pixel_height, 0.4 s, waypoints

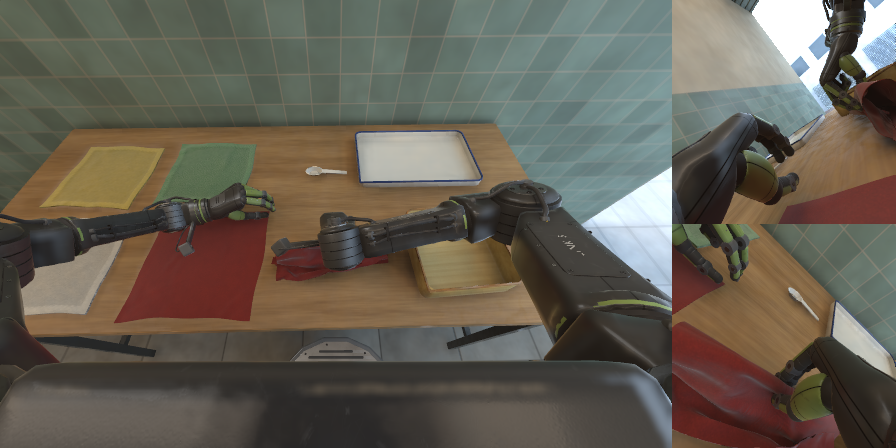R -12 541 288, 1 100 2, -7 -2 100, 0, tips 13 35 125, 25 48 125, 6 52 126, -10 43 56, -22 42 51. L -184 536 386, 74 64 23, -60 77 -21, 20, tips 15 -29 124, 24 -64 125, 6 -64 125, -10 -40 66, -21 -39 59. Base. Head 0 57. Camera 585, 0 84 54, 100 0 0

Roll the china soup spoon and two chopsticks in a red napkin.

R330244038500500500499t503515496i498494497m499494497r500500500l501499501 L266209049500500500501t500501501i500499500m500500500r500500500l500500500 B500500500
